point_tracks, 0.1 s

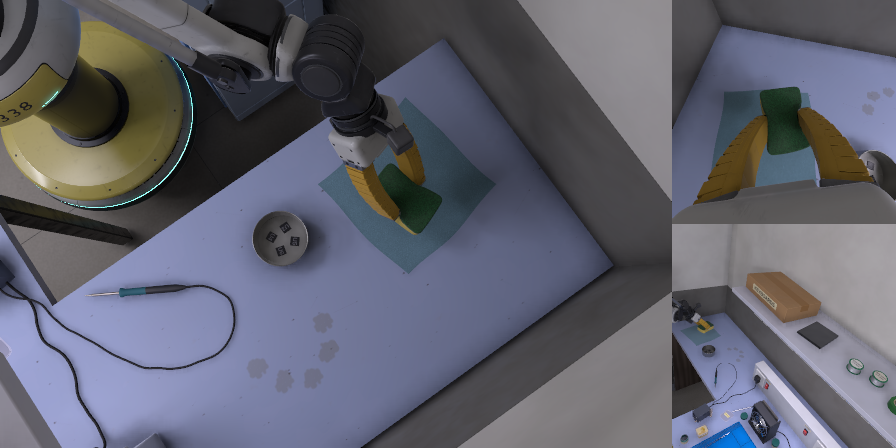R 95 -40 875, 40 56 72, -60 76 -26, 43. Camera 946, -1 -10 -99
0: (371.8, 139.8, 0.788)
1: (413.7, 179.0, 0.884)
2: (388.7, 211.7, 0.867)

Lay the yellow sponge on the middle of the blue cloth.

0: (381.4, 125.8, 0.805)
1: (421.1, 166.2, 0.900)
2: (398.1, 196.5, 0.885)
